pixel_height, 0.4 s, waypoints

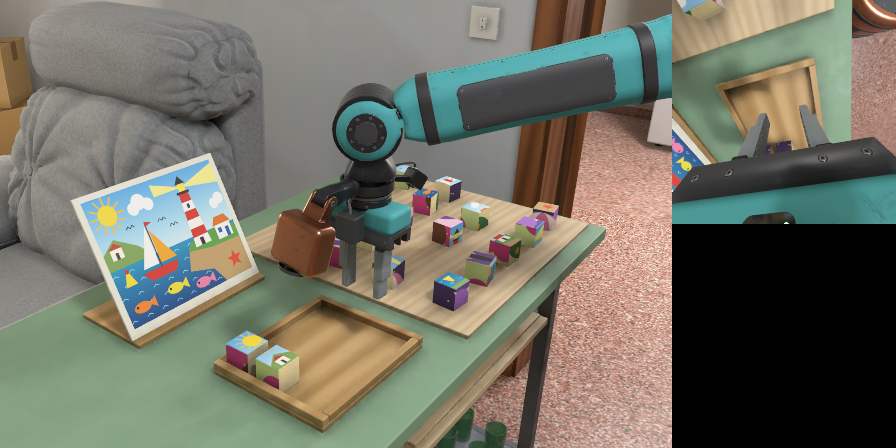R 43 470 832, 0 100 0, 77 0 -64, 43. Camera 577, 0 42 91, 100 -1 0

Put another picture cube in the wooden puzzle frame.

R453255090500505500500
